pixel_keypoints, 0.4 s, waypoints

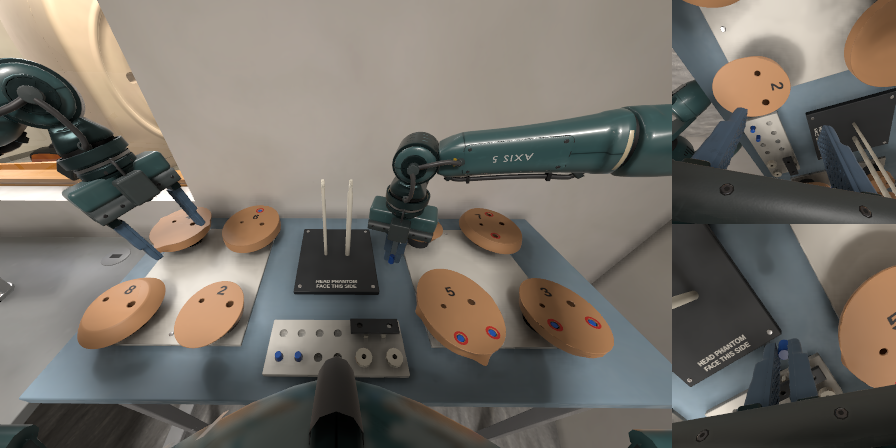R 117 63 463, 0 77 64, 94 22 -26, 10. L -263 17 370, 26 74 62, 49 -66 57, 70. Base. Head 0 40. Camera 459, 0 -76 -64

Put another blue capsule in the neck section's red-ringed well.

R600437647580502621590505628 L277418500363488500315544500 B500500500
